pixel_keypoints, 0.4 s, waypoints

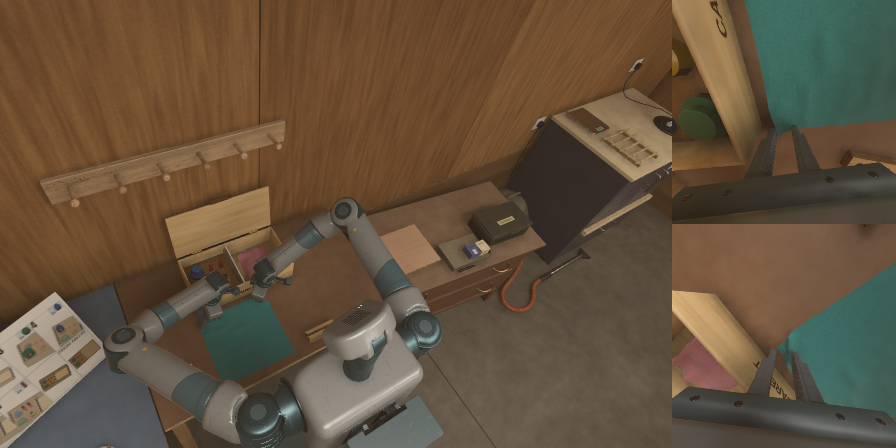R -297 281 1662, -23 48 84, -25 81 -53, 28. L -496 360 1567, -39 63 67, 50 76 -43, 28. Base. Camera 1537, 14 -62 -77

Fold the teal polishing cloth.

R432598470430609469430627468 L370634459370667466365650467 B500500500
